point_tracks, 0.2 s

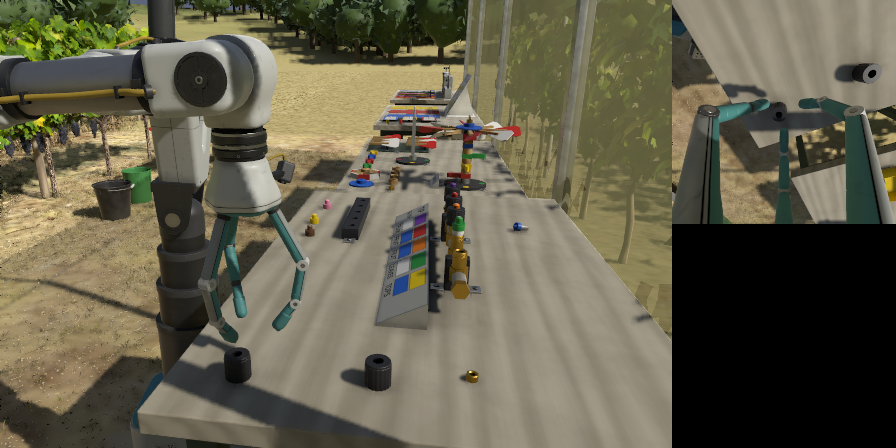R -104 118 647, 0 95 32, 49 28 -83, 52, tips 0 -32 199, 28 16 199, -28 16 200. Base. Camera 387, 0 -95 -31
0: (243.9, 226.8, 0.609)
1: (239.7, 307.8, 0.677)
2: (260.5, 333.1, 0.617)
3: (0.000, -0.032, 0.199)
4: (0.028, 0.016, 0.199)
5: (-0.028, 0.016, 0.200)
base: (0.000, 0.000, 0.000)

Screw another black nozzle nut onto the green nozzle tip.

0: (230.2, 247.0, 0.604)
1: (227.8, 326.9, 0.672)
2: (246.9, 354.1, 0.611)
5: (-0.028, 0.017, 0.200)
